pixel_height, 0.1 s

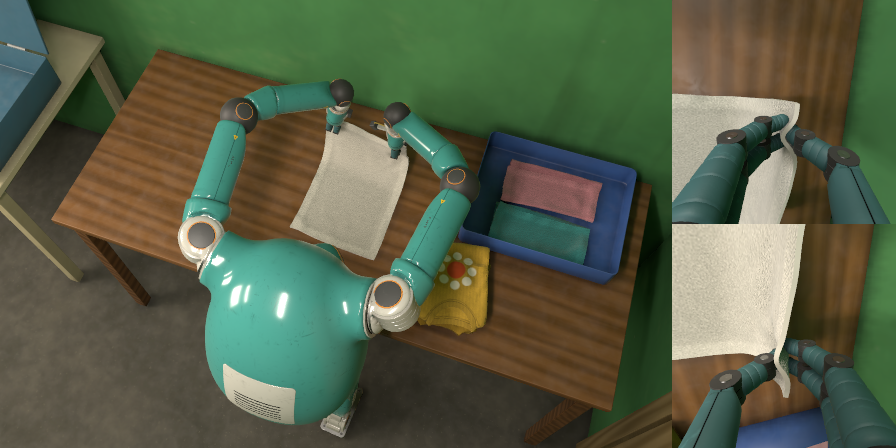R 130 1653 1096, 8 98 21, 34 -22 91, 0, tips 0 -6 145, 12 5 147, -12 4 147. L -58 1643 1182, -9 96 26, 33 -22 92, 0, tips 0 8 146, 12 -3 147, -12 -4 147. Base. Camera 1775, -3 89 46, 100 3 0

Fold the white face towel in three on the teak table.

R400147093506499498501t500524485i500481489m500480489 L337123103506501498500t500474485i500520489m500521489 B500500500
